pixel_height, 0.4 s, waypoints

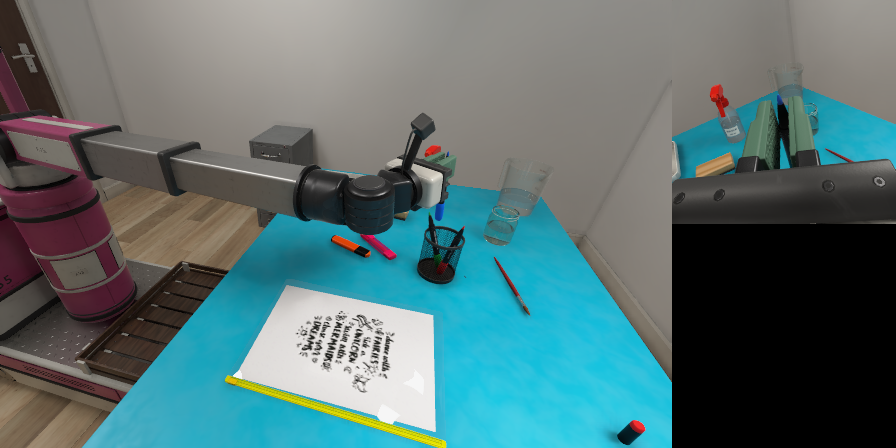R 197 196 521, 76 -12 63, 63 -3 -77, 12. Camera 453, 2 53 85, 100 -3 0

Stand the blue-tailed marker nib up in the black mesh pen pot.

R435209167500500500488
